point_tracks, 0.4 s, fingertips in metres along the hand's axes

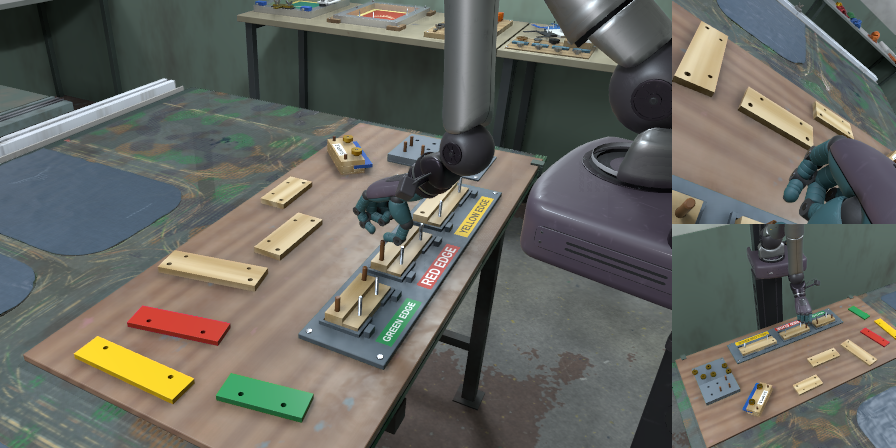R 73 24 1034, -8 83 55, -76 -41 51, 8, tips 17 30 107, 18 64 108, 6 43 74, -10 40 65, -21 39 59. Base. Camera 602, 1 -87 -50
0: (387.7, 174.9, 0.967)
1: (385.3, 240.7, 1.027)
2: (372.0, 233.6, 1.041)
3 thumb: (0.017, 0.030, 0.107)
4 index: (0.018, 0.064, 0.108)
5 middle: (0.006, 0.043, 0.074)
6 ring: (-0.010, 0.040, 0.065)
7 little: (-0.021, 0.039, 0.059)
base: (0.000, 0.000, 0.000)

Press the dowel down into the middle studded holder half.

0: (382.8, 177.7, 0.977)
1: (380.8, 242.8, 1.036)
2: (367.6, 235.7, 1.050)
3 thumb: (0.017, 0.031, 0.106)
4 index: (0.017, 0.063, 0.108)
7 little: (-0.021, 0.039, 0.060)
